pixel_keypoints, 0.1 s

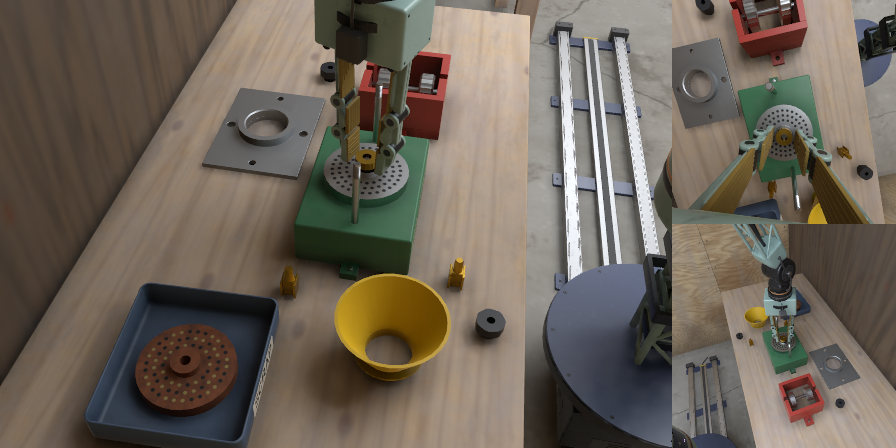R 43 -103 952, -1 70 72, 85 39 -37, 41. Camera 1555, 1 -70 -72

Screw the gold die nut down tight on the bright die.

R534275500508382493551391507
